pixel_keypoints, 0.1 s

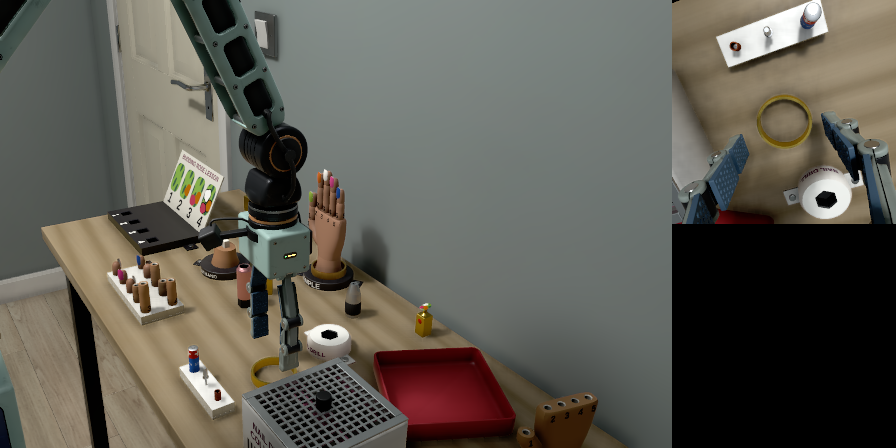R -87 163 901, -3 92 39, -52 -35 78, 80. Base. Camera 575, 3 -92 -40

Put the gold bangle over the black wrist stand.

R437567503454707504422654503
